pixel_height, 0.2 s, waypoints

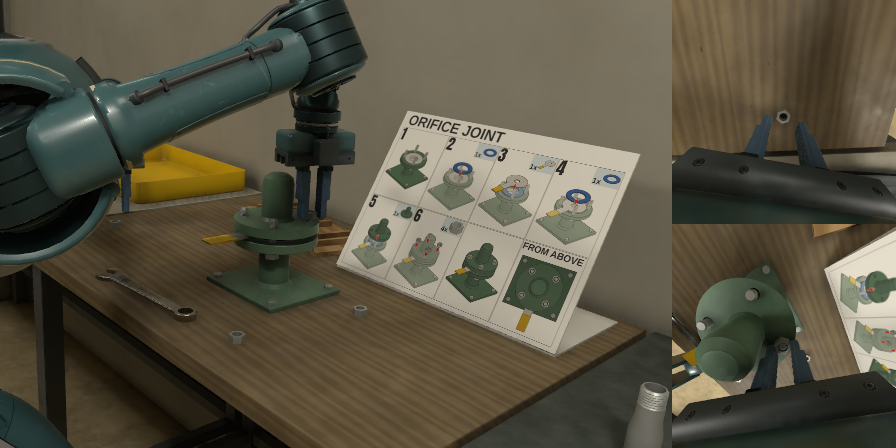R -15 281 1038, 1 100 -1, 88 0 48, 19. L -397 374 1308, 4 100 -7, -87 0 -48, 34. Base. Camera 412, 2 28 96, 100 -8 0

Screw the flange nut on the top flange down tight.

R313208133500453500514 L112205038 B500500500
